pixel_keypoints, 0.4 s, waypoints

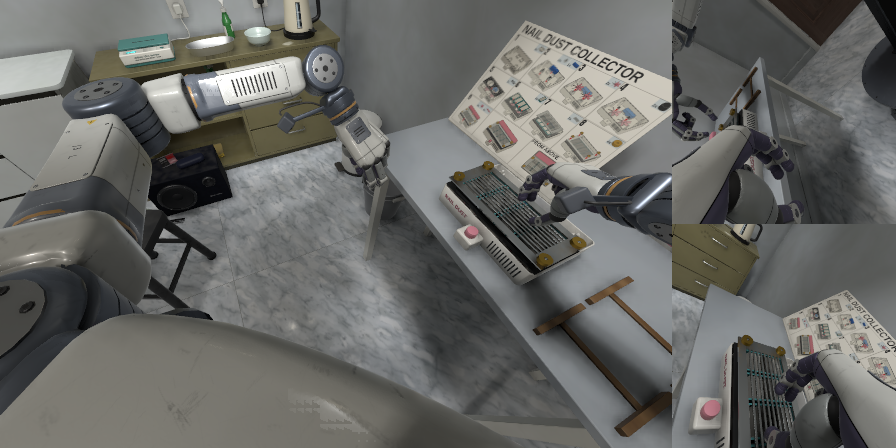R 359 -30 474, 2 41 91, 7 -91 41, 34, tips 15 22 124, 23 71 125, 6 72 125, -10 40 66, -22 39 59. L 68 -106 576, 24 41 88, -57 -67 47, 31, tips 15 -24 124, 24 -70 126, 6 -70 125, -10 -40 66, -21 -39 59. Base. Head 23 54. Camera 519, 0 -58 -81

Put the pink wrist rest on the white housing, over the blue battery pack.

R751415499697494499690455499t500500500i500501500m500499500r500500500l500500500 L520371500521417502537439497t500500500i500500500m500500500r500500500l500500500 B500500624
